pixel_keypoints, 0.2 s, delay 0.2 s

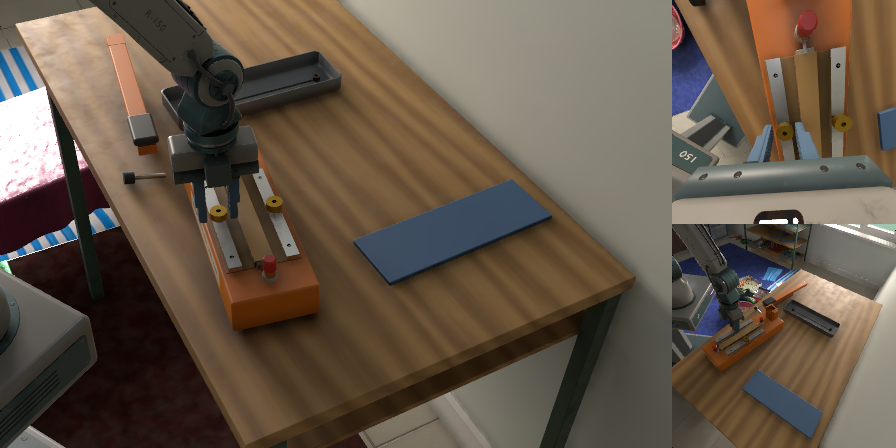R -163 -19 1226, -3 74 67, 96 -15 22, 31. Base. Camera 909, 4 -74 -68

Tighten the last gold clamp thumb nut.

R376374500371493491392462509 B500500500
